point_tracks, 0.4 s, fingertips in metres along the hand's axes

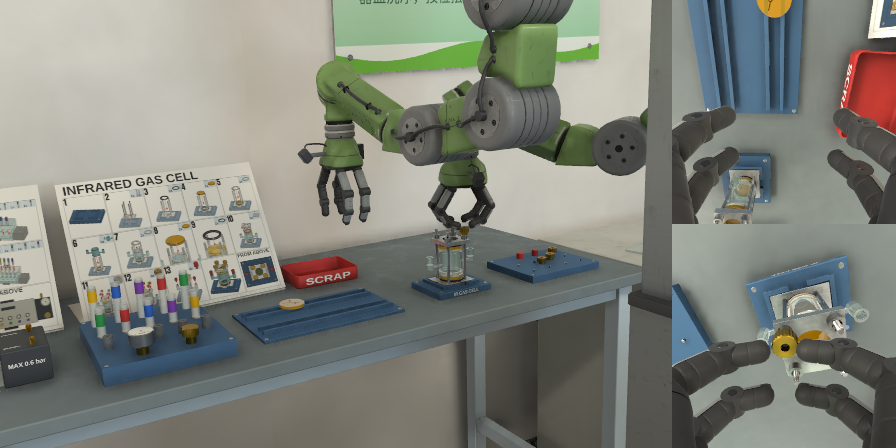R 258 5 1489, 3 94 34, -97 11 -22, 17, tips 18 -17 131, 18 16 131, -18 16 131, -18 -16 131. L 16 -23 1449, 5 97 22, -45 -17 88, 74, tips 19 45 146, 18 -45 147, -18 -45 146, -18 45 146. Base. Camera 467, -5 -98 -21
0: (461.8, 169.2, 1.448)
1: (468.3, 224.4, 1.493)
2: (451.6, 226.3, 1.485)
3 thumb: (0.018, -0.017, 0.131)
4 index: (0.018, 0.016, 0.131)
5 middle: (-0.018, 0.016, 0.131)
6 ring: (-0.018, -0.016, 0.131)
10: (339.8, 152.0, 1.423)
11: (332.3, 207.9, 1.490)
12: (353.8, 215.2, 1.408)
13 thumb: (0.019, 0.045, 0.146)
14 index: (0.018, -0.045, 0.147)
15 middle: (-0.018, -0.045, 0.146)
16 ring: (-0.018, 0.045, 0.146)
base: (0.000, 0.000, 0.000)

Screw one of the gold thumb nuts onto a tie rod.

0: (461.9, 169.2, 1.446)
1: (457.3, 224.7, 1.494)
2: (453.0, 228.7, 1.462)
6 ring: (-0.018, -0.015, 0.130)
10: (339.9, 151.9, 1.422)
11: (332.4, 207.8, 1.490)
12: (353.9, 215.2, 1.407)
16 ring: (-0.018, 0.046, 0.146)
